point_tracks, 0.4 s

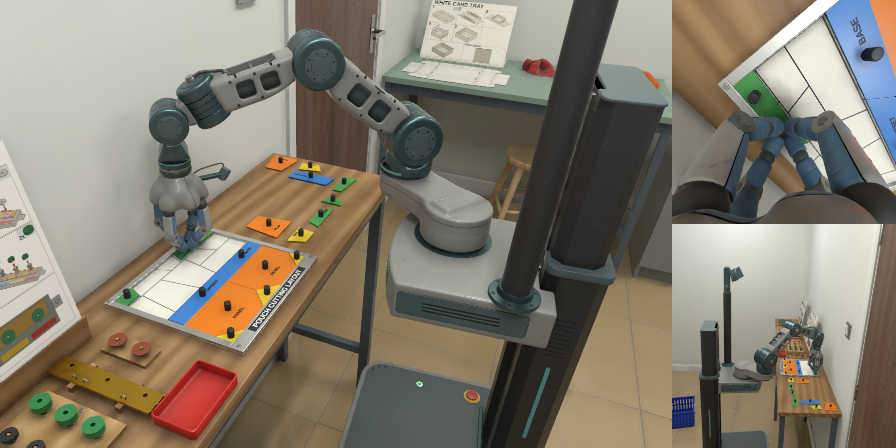R -313 35 1074, -4 85 53, -22 51 -83, 6, tips 0 -13 156, 13 0 157, 0 12 157, -13 0 157. Base. Camera 634, 3 -85 -53
0: (177.5, 188.9, 1.010)
1: (187.4, 236.6, 1.084)
2: (181.6, 243.3, 1.063)
3: (0.000, -0.013, 0.156)
4: (0.013, 0.000, 0.157)
5: (0.000, 0.012, 0.157)
6: (-0.013, 0.000, 0.157)
base: (0.000, 0.000, 0.000)

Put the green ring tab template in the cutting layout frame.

0: (177.5, 187.7, 1.011)
1: (188.5, 234.3, 1.089)
2: (180.5, 243.4, 1.059)
3: (0.000, -0.019, 0.157)
4: (0.019, 0.000, 0.157)
5: (0.000, 0.018, 0.157)
6: (-0.019, 0.000, 0.157)
